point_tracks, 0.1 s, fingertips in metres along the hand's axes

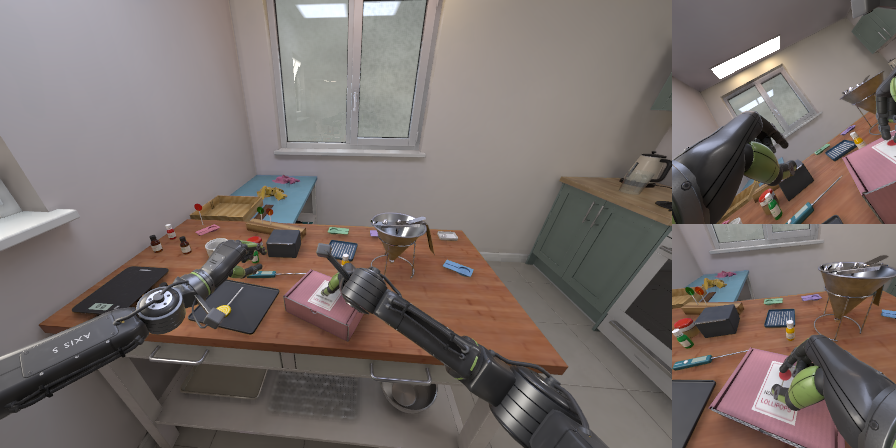R -19 168 627, -56 53 63, 48 -42 77, 10, tips 15 29 124, 15 65 126, 6 43 74, -10 40 66, -22 39 59. L -194 91 601, 40 16 90, -27 96 -6, 11, tips 15 -28 125, 15 -66 126, 7 -43 74, -10 -40 66, -21 -39 59. Base. Camera 521, 0 -88 -47
0: (355.7, 267.6, 0.551)
1: (324.9, 289.8, 0.615)
2: (330.6, 282.8, 0.638)
3 thumb: (0.015, 0.029, 0.124)
4 index: (0.015, 0.065, 0.126)
5 middle: (0.006, 0.043, 0.074)
6 ring: (-0.010, 0.040, 0.066)
7 little: (-0.022, 0.039, 0.059)
10: (219.2, 256.8, 0.493)
11: (257.2, 264.4, 0.601)
12: (260.7, 252.6, 0.602)
13 thumb: (0.015, -0.028, 0.125)
14 index: (0.015, -0.066, 0.126)
15 middle: (0.007, -0.043, 0.074)
16 ring: (-0.010, -0.040, 0.066)
17 little: (-0.021, -0.039, 0.059)
base: (0.000, 0.000, 0.000)

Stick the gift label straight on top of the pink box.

0: (355.4, 271.3, 0.555)
1: (324.9, 293.1, 0.619)
2: (330.5, 285.9, 0.643)
3 thumb: (0.014, 0.029, 0.124)
4 index: (0.015, 0.065, 0.125)
5 middle: (0.006, 0.043, 0.075)
7 little: (-0.021, 0.039, 0.059)
10: (219.0, 256.7, 0.494)
11: (256.7, 264.3, 0.601)
12: (260.2, 252.5, 0.603)
14 index: (0.015, -0.065, 0.126)
